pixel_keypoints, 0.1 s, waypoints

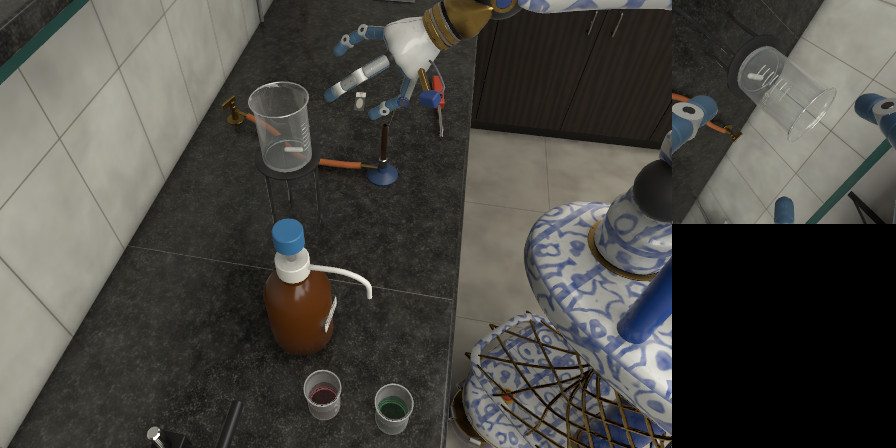R 24 -218 798, -76 35 55, -64 -54 -55, 115, tips 0 -64 147, 58 34 147, -58 34 147. Camera 828, -3 -64 -77

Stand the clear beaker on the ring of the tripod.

R579229498542335500485244497t500500500i500500500m501499500
